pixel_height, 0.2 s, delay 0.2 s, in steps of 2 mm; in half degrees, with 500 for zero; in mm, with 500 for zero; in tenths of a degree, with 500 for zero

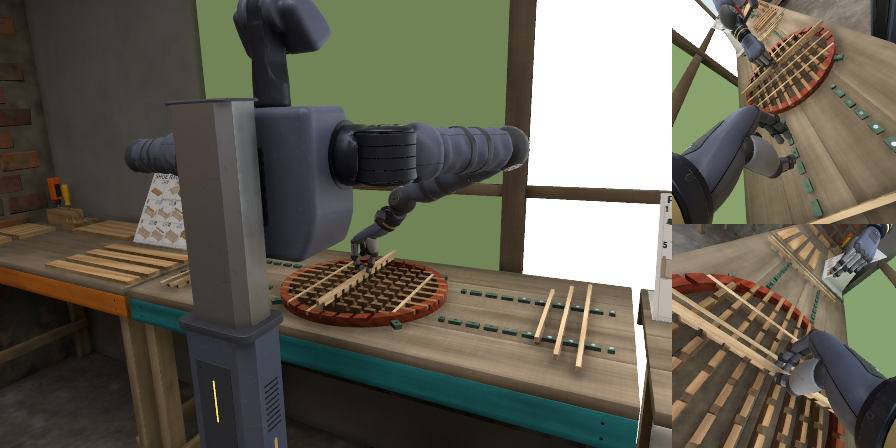R 63 429 1251, -1 100 -2, -87 0 50, 4, tips 15 37 124, 24 56 126, 6 56 126, -9 40 61, -20 38 55. L -264 355 1478, 0 100 0, -86 0 50, 24, tips 14 -27 124, 24 -66 126, 6 -66 125, -9 -40 66, -22 -39 59. Base. Camera 1269, -1 23 97, 100 4 0

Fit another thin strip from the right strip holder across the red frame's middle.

R364270416500499500496t502518494i498491497m499491496r500500500l501500500 L258227457500500500501t500500500i500499500m500500500r500500500l500500500 B500500500
